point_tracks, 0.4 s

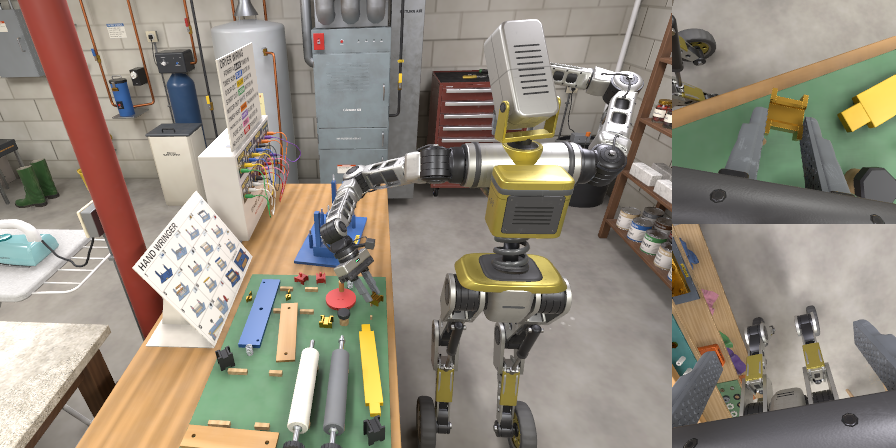R 615 -324 1443, 4 86 51, 100 1 -10, 110. L 101 199 1173, 51 86 5, -61 41 -67, 29. Base. Camera 833, -4 -86 -50
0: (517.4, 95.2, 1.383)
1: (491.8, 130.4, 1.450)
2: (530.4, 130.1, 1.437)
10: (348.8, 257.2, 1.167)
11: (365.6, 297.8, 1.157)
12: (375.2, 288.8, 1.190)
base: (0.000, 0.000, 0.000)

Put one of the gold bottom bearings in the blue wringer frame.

0: (517.3, 95.2, 1.383)
1: (491.8, 130.4, 1.450)
2: (530.4, 130.1, 1.437)
10: (334.4, 228.8, 1.182)
11: (354.1, 266.4, 1.181)
12: (360.5, 259.8, 1.208)
